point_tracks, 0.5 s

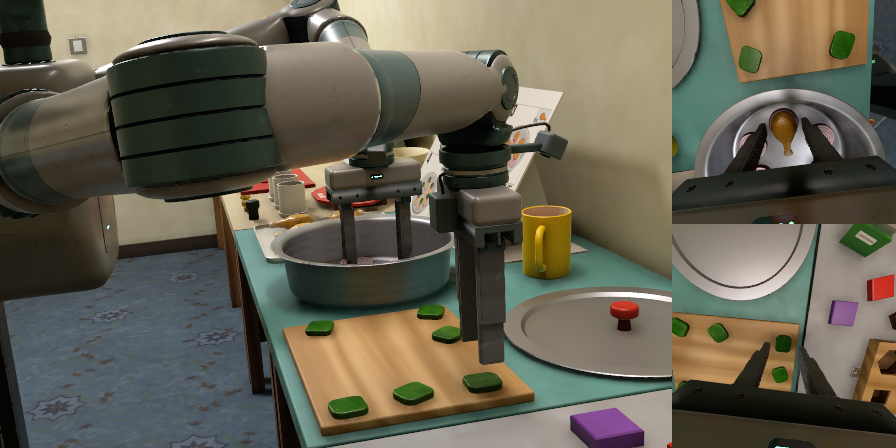R 151 120 831, 8 97 24, 15 23 -96, 52. L 63 76 1162, 7 97 24, -98 12 -18, 64. Base. Camera 391, -7 -97 -24
0: (476.4, 226.8, 0.803)
1: (469.6, 326.5, 0.866)
2: (491.8, 351.8, 0.797)
10: (372.9, 194.7, 1.133)
11: (349.9, 279.3, 1.155)
12: (406.2, 271.6, 1.170)
base: (0.000, 0.000, 0.000)

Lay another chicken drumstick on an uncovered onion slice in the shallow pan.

0: (476.2, 226.7, 0.803)
1: (469.7, 326.5, 0.866)
2: (491.8, 351.7, 0.797)
10: (363.3, 142.8, 1.181)
11: (341.0, 224.4, 1.206)
12: (396.0, 218.6, 1.215)
